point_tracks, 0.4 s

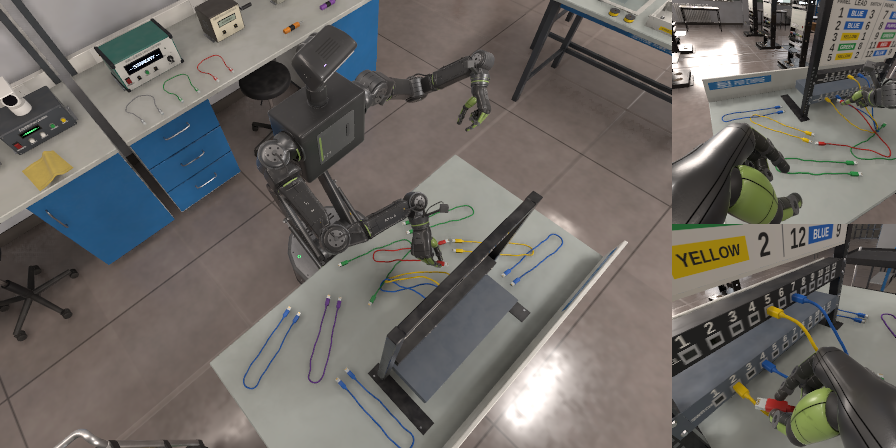R 347 126 1271, 63 59 51, -41 80 -44, 1, tips 15 36 124, 18 59 126, 7 45 63, -10 43 56, -22 42 51. L 467 -360 1366, -49 71 51, -56 -70 44, 14, tips 15 -27 124, 15 -67 126, 6 -43 74, -10 -41 66, -22 -40 59. Base. Camera 1322, -6 -49 -87
0: (419.7, 240.1, 1.210)
1: (438.7, 257.8, 1.275)
2: (436.9, 263.0, 1.266)
3: (0.015, 0.036, 0.124)
4: (0.018, 0.059, 0.126)
5: (0.007, 0.045, 0.063)
6: (-0.010, 0.043, 0.056)
7: (-0.022, 0.042, 0.051)
10: (486.5, 94.6, 1.305)
11: (460.2, 121.0, 1.374)
12: (466.9, 126.5, 1.359)
13: (0.015, -0.027, 0.124)
14: (0.015, -0.067, 0.126)
15: (0.006, -0.043, 0.074)
16: (-0.010, -0.041, 0.066)
17: (-0.022, -0.040, 0.059)
base: (0.000, 0.000, 0.000)

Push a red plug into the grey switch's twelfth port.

0: (410.8, 238.0, 1.136)
1: (431.1, 258.5, 1.199)
2: (428.8, 263.7, 1.190)
3: (0.017, 0.052, 0.119)
4: (0.019, 0.041, 0.118)
6: (-0.011, 0.042, 0.057)
10: (486.4, 94.6, 1.305)
11: (460.1, 121.0, 1.374)
12: (466.8, 126.5, 1.359)
13: (0.015, -0.026, 0.124)
14: (0.015, -0.068, 0.126)
